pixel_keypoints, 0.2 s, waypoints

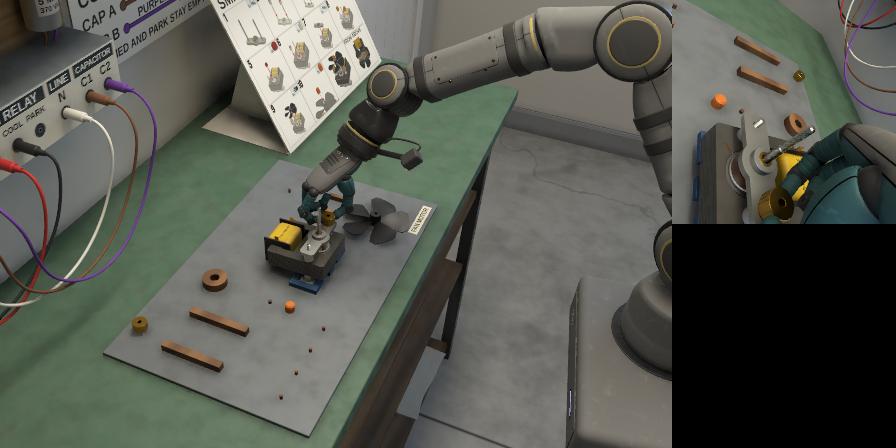R -15 -5 1072, -3 78 63, -91 24 -34, 9, tips 14 23 91, 15 52 92, 5 36 62. Base. Camera 1608, 3 -77 -63

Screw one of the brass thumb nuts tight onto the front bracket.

R491392500495491499483496501t501505497i501495497m500500497 B501501500
